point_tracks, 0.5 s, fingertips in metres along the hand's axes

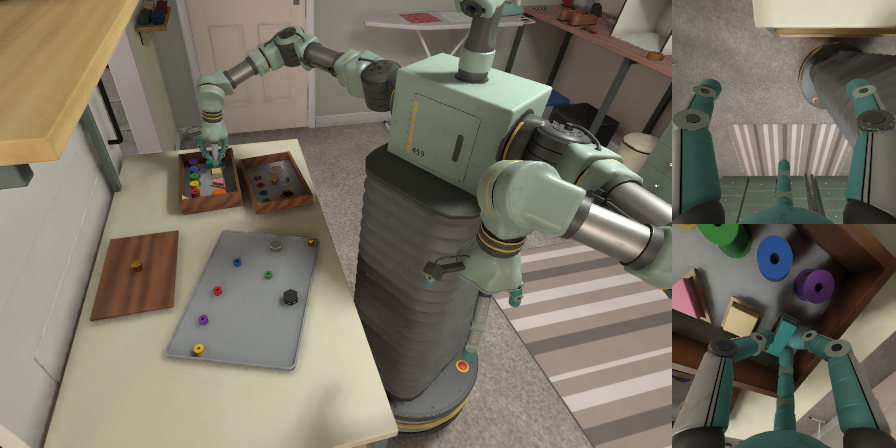R -405 -217 1326, -14 74 65, -28 -66 69, 16, tips 0 -21 147, 13 8 145, -8 8 148. L 219 139 644, -3 75 66, -69 -49 53, 142, tips 0 82 147, 71 -41 147, -71 -41 147. Base. Camera 764, 3 -75 -66
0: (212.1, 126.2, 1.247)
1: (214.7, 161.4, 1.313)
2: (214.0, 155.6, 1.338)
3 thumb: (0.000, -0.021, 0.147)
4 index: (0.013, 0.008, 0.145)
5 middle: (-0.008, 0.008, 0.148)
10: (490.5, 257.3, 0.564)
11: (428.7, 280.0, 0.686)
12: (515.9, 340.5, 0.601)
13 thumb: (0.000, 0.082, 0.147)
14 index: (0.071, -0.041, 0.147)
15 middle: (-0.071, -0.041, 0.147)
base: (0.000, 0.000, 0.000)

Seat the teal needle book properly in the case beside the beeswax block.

0: (207.8, 127.8, 1.246)
1: (214.3, 161.4, 1.321)
2: (213.9, 158.0, 1.335)
3 thumb: (0.000, -0.014, 0.144)
4 index: (0.011, 0.006, 0.144)
5 middle: (-0.002, -0.002, 0.143)
10: (490.5, 257.3, 0.564)
11: (428.6, 280.0, 0.686)
12: (515.7, 340.5, 0.601)
